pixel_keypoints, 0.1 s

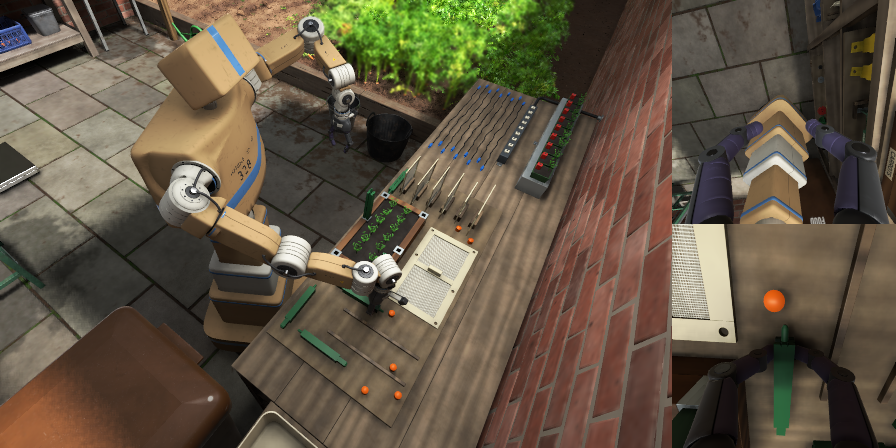R 128 270 1121, -4 61 79, -55 64 -53, 14, tips 0 -15 145, 0 16 145. L 15 -323 1420, -5 61 79, 73 56 -39, 50, tips 0 34 146, 0 -33 147. Base. Camera 1073, 4 -61 -79

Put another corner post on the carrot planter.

R543596500539617497536625503t500535477i500451462 L504346500510390498496376502t500500500i500500500
